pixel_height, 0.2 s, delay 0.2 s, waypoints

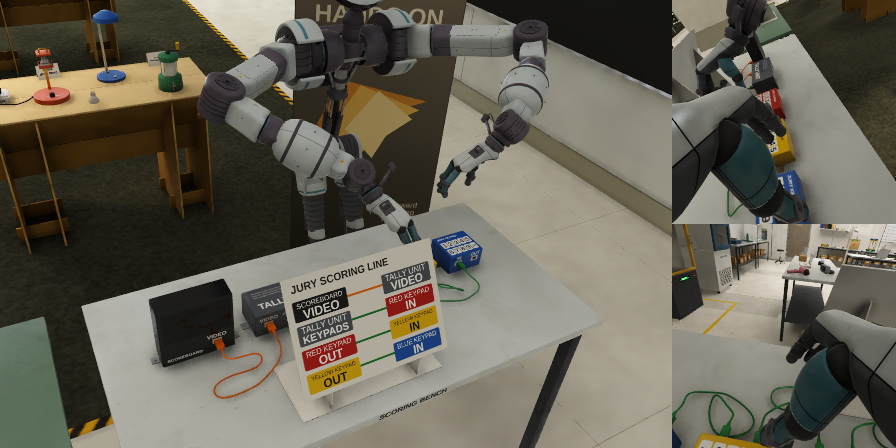R 283 1062 1407, 48 88 5, 36 -15 -92, 63, tips 21 1 153, 21 114 155, 9 54 93. L 446 1015 1664, -13 98 17, 83 1 56, 93, tips 21 -1 153, 30 -114 155, 6 -114 154. Base. Camera 1268, 3 58 81, 100 -6 0

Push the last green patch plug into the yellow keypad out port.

done
